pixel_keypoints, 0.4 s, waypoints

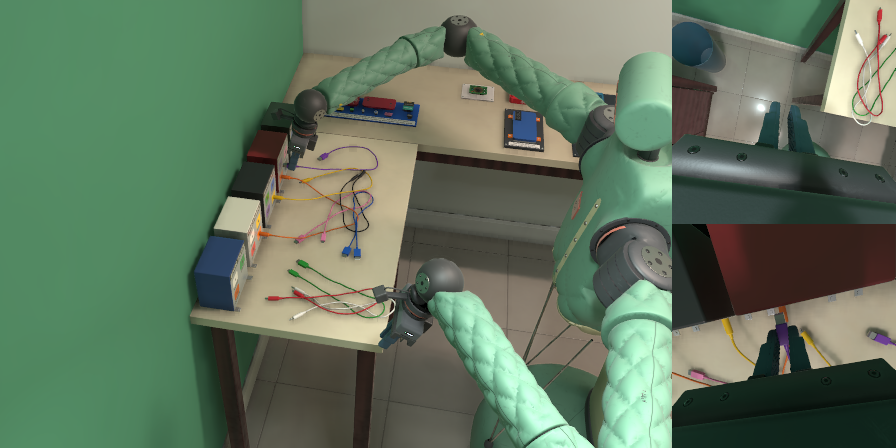R -122 -172 2056, -26 68 69, 18 -67 72, 13. L 101 233 1466, -43 61 67, 18 -67 72, 12. Base. Camera 1366, 1 -73 -68

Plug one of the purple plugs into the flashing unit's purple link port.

R466361501456412503458406499 L578623500 B500500500
